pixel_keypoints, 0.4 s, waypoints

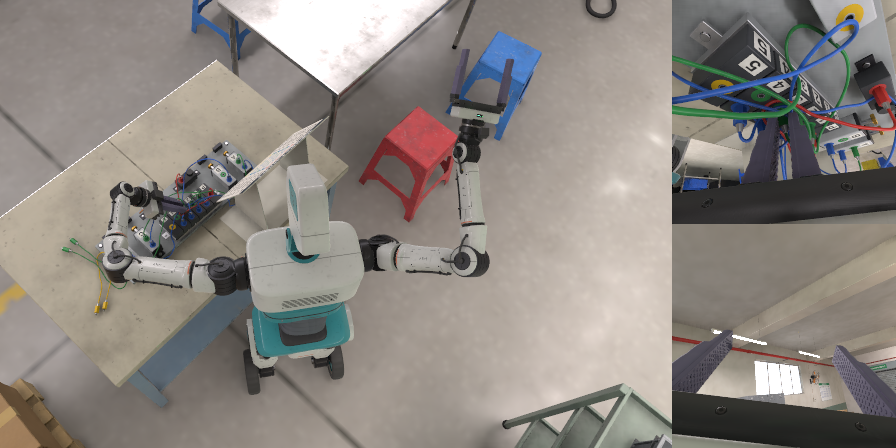R 408 -445 1525, 17 -96 -22, 94 9 33, 128. L -567 -62 2088, 54 15 83, -32 -87 37, 13. Base. Camera 1995, 10 -43 -90

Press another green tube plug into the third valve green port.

R640319500626245500672260500 L327463508348474509349481512 B500500500
